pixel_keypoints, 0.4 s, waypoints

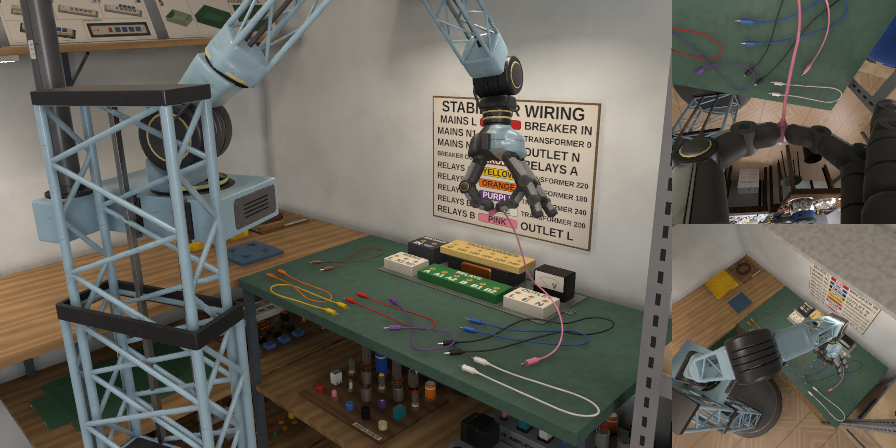R 334 -30 1296, -2 100 -1, 81 1 -59, 3, tips 0 -16 159, 30 106 171, 0 11 161, -30 98 175. Camera 1505, -5 -96 -29

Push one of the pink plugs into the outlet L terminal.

R638327509640412520645411519t500516489i500502498m500475482r500499500
